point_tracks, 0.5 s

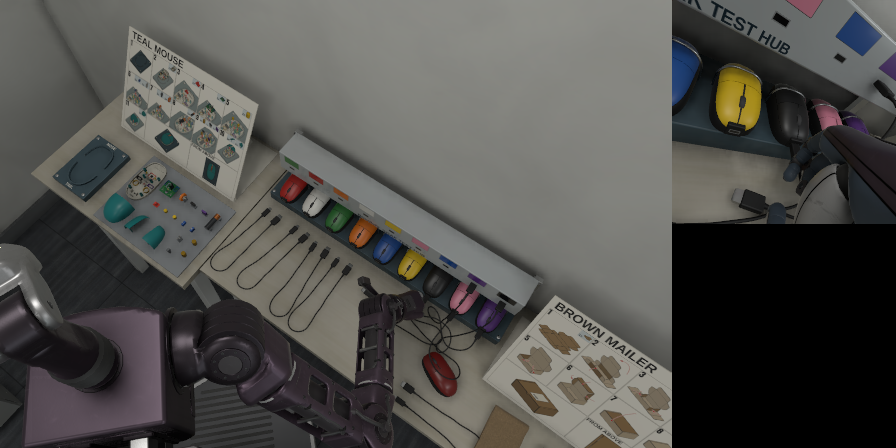R 161 197 1295, -5 34 94, 93 -33 17, 12, tips 14 22 90, 14 57 92, 5 36 62, -8 34 56, -18 33 50. Base. Camera 1293, 2 -43 -90
0: (411.2, 294.1, 1.183)
1: (396.0, 307.6, 1.292)
2: (408.2, 302.8, 1.298)
3: (0.014, 0.022, 0.090)
4: (0.014, 0.057, 0.092)
5: (0.005, 0.036, 0.062)
6: (-0.008, 0.034, 0.056)
7: (-0.018, 0.033, 0.050)
base: (0.000, 0.000, 0.000)

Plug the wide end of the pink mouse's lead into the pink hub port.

0: (409.3, 294.1, 1.196)
1: (394.6, 307.3, 1.306)
2: (406.7, 302.5, 1.312)
5: (0.004, 0.036, 0.062)
7: (-0.018, 0.033, 0.049)
